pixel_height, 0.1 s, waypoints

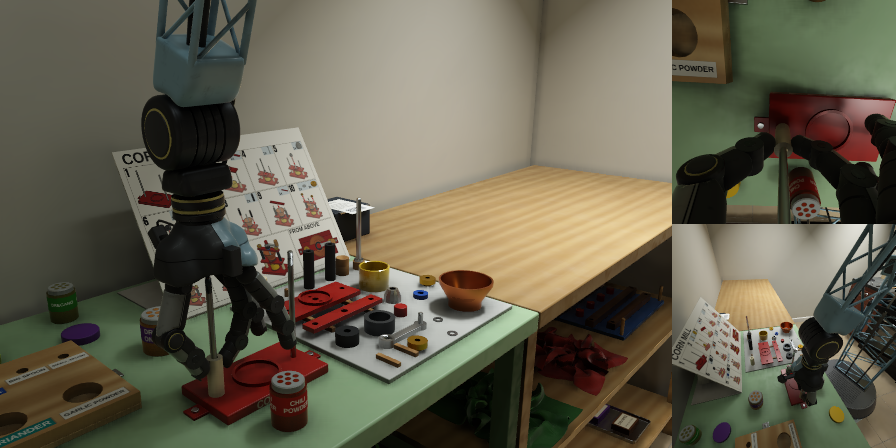R -155 364 676, 2 100 0, 69 -2 72, 14, tips 0 -21 176, 30 95 176, 0 17 178, -30 95 176. Camera 431, 0 28 96, 100 1 0

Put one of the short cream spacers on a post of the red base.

R213354067500500500502t500498499i500500500m500500500r500500500
